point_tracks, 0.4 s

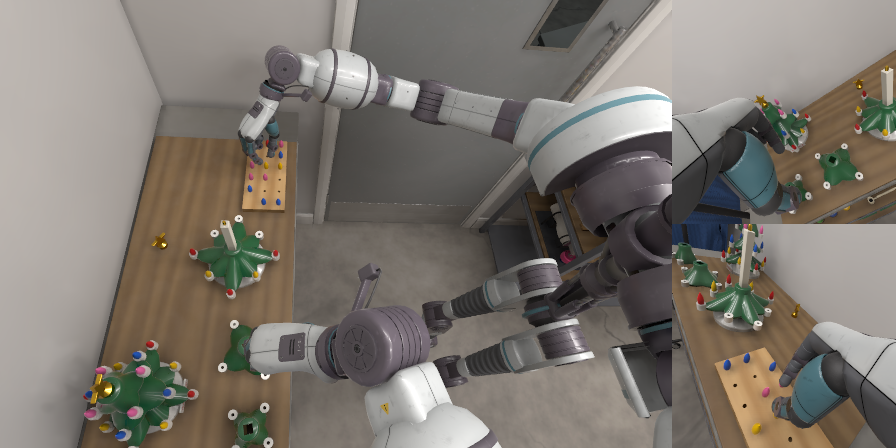R -204 -195 1081, 3 60 80, -77 53 -36, 7, tips 21 38 153, 24 78 155, 8 54 93. L -85 216 624, -10 46 88, 99 2 11, 35, tips 22 -20 153, 22 -96 154, 8 -55 93. Base. Camera 995, 10 -45 -88
0: (255.0, 120.6, 0.984)
1: (267.5, 152.5, 1.086)
2: (259.6, 156.9, 1.076)
3: (0.021, 0.038, 0.153)
4: (0.024, 0.078, 0.155)
5: (0.008, 0.054, 0.093)
10: (281.7, 340.4, 0.518)
11: (300.0, 353.5, 0.627)
12: (266.2, 354.1, 0.621)
13: (0.022, -0.020, 0.153)
14: (0.022, -0.096, 0.154)
15: (0.008, -0.055, 0.093)
base: (0.000, 0.000, 0.000)

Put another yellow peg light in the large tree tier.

0: (255.0, 121.5, 1.010)
1: (267.2, 152.5, 1.111)
2: (259.4, 156.8, 1.102)
4: (0.023, 0.078, 0.155)
10: (281.6, 340.5, 0.518)
11: (300.0, 353.6, 0.627)
12: (266.1, 354.2, 0.621)
13: (0.021, -0.019, 0.153)
